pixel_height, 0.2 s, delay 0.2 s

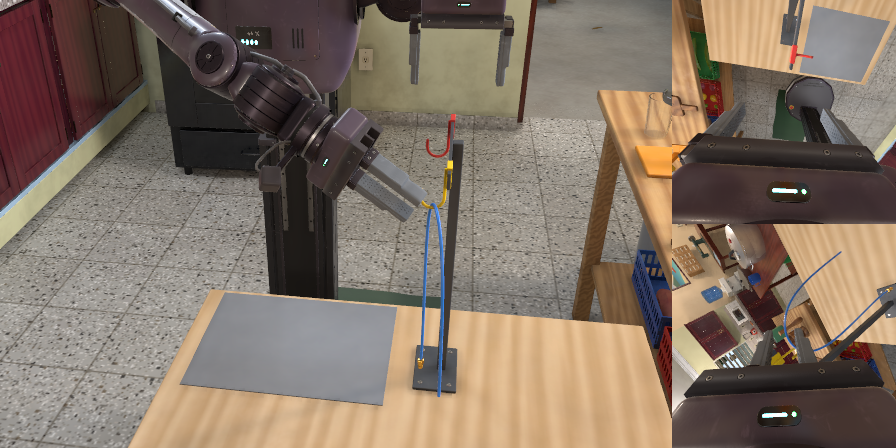R 80 429 777, 80 51 -33, -31 81 49, 30. L 169 360 1027, 0 100 0, -100 0 10, 110. Camera 782, -1 51 86, 100 1 0

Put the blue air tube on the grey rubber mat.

R409204351500500500497 L456074423500500500500
